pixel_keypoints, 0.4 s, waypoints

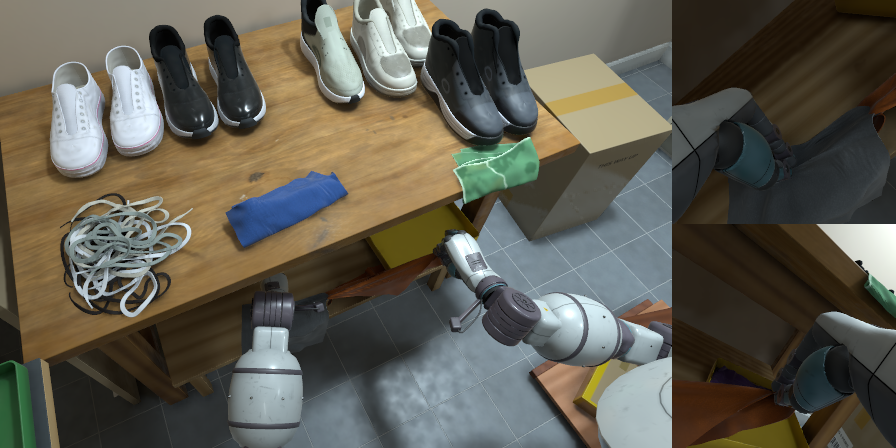R 250 66 1077, -18 -2 98, -21 -98 -5, 0, tips 19 49 154, 30 60 154, 5 62 155. L -142 220 1193, 0 60 80, 27 77 -58, 0, tips 19 -51 153, 31 -60 154, 7 -61 153. Base. Camera 1495, 1 -56 -83

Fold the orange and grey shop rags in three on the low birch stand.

R629545502608543502606531502t504518493i500490496m501496498 L441591504446630503445620503t505479492i499513494m500504498 B501501500
